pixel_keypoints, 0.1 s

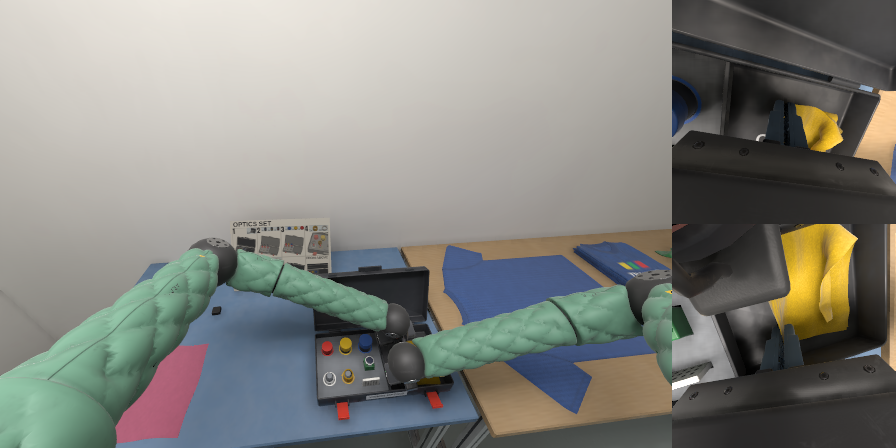R 216 462 758, 22 62 75, 96 -26 -7, 4. L 206 401 849, 22 64 74, 96 -26 -6, 3. Base. Camera 836, 0 -83 -55

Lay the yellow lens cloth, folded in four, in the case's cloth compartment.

R568715499564727500574724499 L557657501563672500554676501 B500500500
